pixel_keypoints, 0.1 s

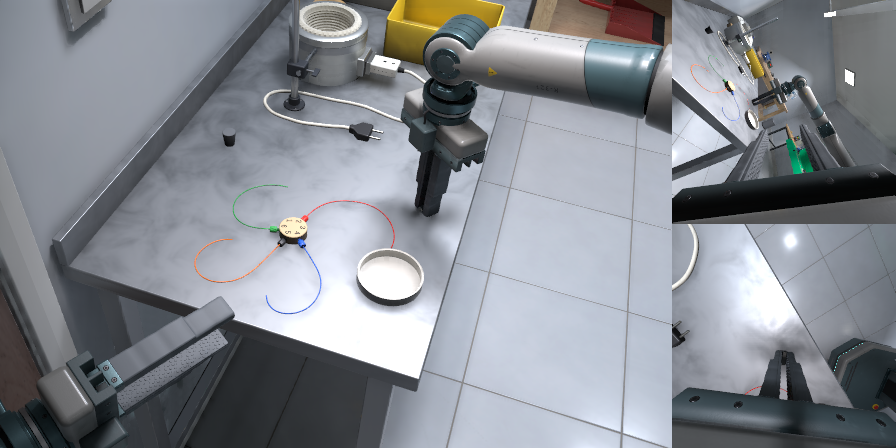R 137 -31 1030, -5 70 71, 51 63 -59, 10. L -120 103 680, 74 -45 50, 22 -54 -81, 58. Camera 717, 6 -70 -71

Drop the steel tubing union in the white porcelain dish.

R603358472586450471594462477 L269757500
